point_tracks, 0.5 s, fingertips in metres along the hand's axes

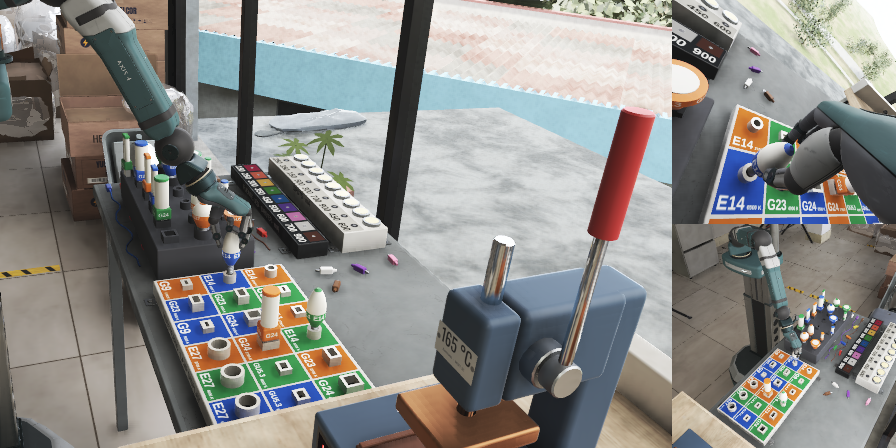R -219 39 1426, -9 90 42, 100 8 3, 16, tips 15 25 124, 15 68 125, 7 45 62. Base. Camera 787, 10 -90 -42
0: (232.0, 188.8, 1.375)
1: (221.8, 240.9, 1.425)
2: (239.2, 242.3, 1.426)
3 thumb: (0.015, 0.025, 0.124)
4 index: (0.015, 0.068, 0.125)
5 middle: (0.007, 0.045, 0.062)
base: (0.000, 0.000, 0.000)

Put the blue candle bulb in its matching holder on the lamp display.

0: (231.9, 191.3, 1.377)
1: (225.3, 243.5, 1.427)
2: (235.6, 244.4, 1.428)
3 thumb: (0.016, 0.036, 0.121)
4 index: (0.016, 0.057, 0.122)
5 middle: (0.007, 0.045, 0.063)
